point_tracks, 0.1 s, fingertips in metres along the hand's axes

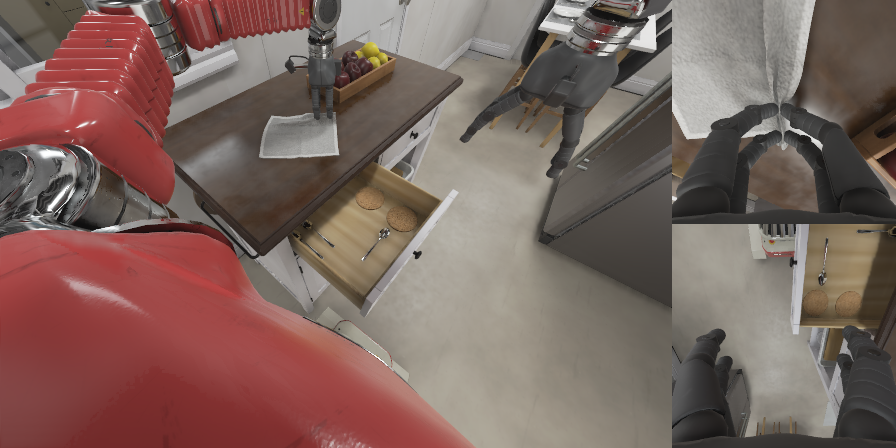R 312 -138 399, 0 54 84, -79 -52 33, 126, tips 18 -74 147, 18 74 147, -18 74 147, -18 -74 147. L -36 -332 665, 0 52 86, 0 -86 52, 0, tips 18 2 147, 18 -14 147, -18 -9 147, -18 6 147. Camera 1324, 0 -54 -84
0: (569.8, 70.8, 0.298)
1: (556.0, 163.4, 0.375)
2: (469.8, 130.1, 0.423)
3 thumb: (0.018, -0.074, 0.147)
4 index: (0.018, 0.074, 0.147)
5 middle: (-0.018, 0.074, 0.147)
6 ring: (-0.018, -0.074, 0.147)
10: (320.8, 66.0, 0.562)
11: (323.0, 109.1, 0.670)
12: (322.8, 113.2, 0.660)
13 thumb: (0.018, 0.002, 0.147)
14 index: (0.018, -0.014, 0.147)
15 middle: (-0.018, -0.009, 0.147)
16 ring: (-0.018, 0.006, 0.147)

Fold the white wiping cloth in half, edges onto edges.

0: (569.7, 70.9, 0.298)
1: (556.0, 163.4, 0.375)
2: (469.7, 130.1, 0.423)
10: (319.5, 61.6, 0.523)
11: (322.2, 105.6, 0.635)
12: (322.0, 110.3, 0.626)
13 thumb: (0.018, -0.028, 0.127)
14 index: (0.018, 0.028, 0.119)
15 middle: (-0.018, 0.030, 0.118)
16 ring: (-0.018, -0.034, 0.116)
